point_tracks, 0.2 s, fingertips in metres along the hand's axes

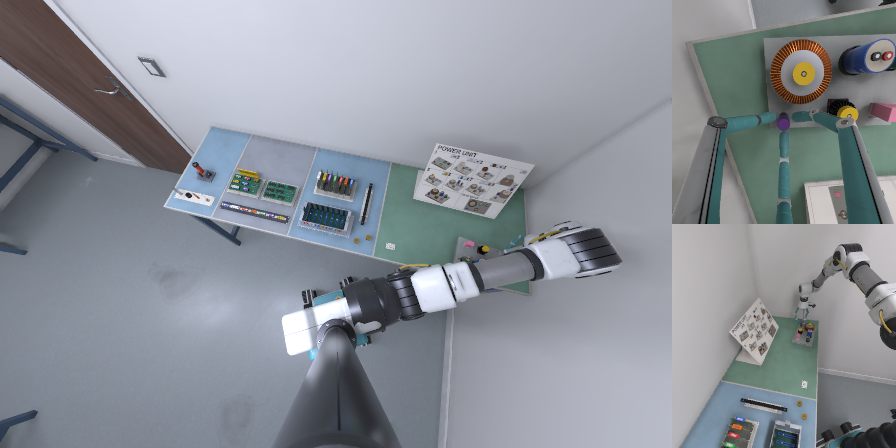R 788 136 1029, 0 36 93, -60 -74 29, 29, tips 0 -21 199, 18 10 200, -18 11 199. Base. Camera 1927, -1 -36 -93
0: (527.3, 245.8, 0.917)
1: (510.9, 256.8, 1.022)
2: (502.1, 248.5, 1.036)
3 thumb: (0.000, -0.021, 0.199)
4 index: (0.018, 0.010, 0.200)
5 middle: (-0.018, 0.011, 0.199)
base: (0.000, 0.000, 0.000)

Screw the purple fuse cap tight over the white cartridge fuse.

0: (533.4, 245.0, 0.890)
1: (516.0, 256.5, 0.995)
2: (506.8, 247.8, 1.009)
4 index: (0.018, 0.010, 0.199)
